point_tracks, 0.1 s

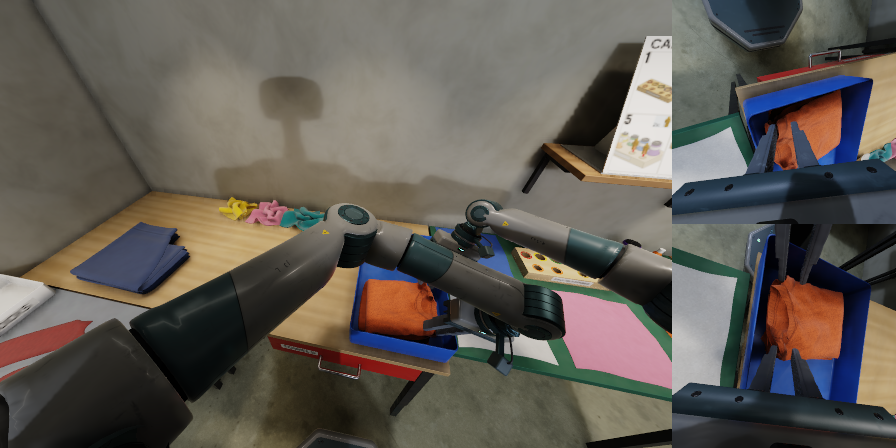R 282 179 696, -39 80 47, -92 -39 -9, 27. L 257 272 587, -29 49 82, -92 -39 -9, 27. Base. Camera 676, 0 -76 -65
0: (449.8, 252.2, 0.640)
1: (432.2, 283.4, 0.698)
2: (419.0, 277.9, 0.694)
10: (468.5, 321.0, 0.488)
11: (425.1, 323.8, 0.585)
12: (440.7, 330.0, 0.589)
base: (0.000, 0.000, 0.000)

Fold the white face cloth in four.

0: (450.7, 238.2, 0.607)
1: (436.1, 273.0, 0.664)
2: (421.4, 268.0, 0.663)
10: (471.2, 307.8, 0.457)
11: (428.4, 314.9, 0.556)
12: (446.0, 320.8, 0.557)
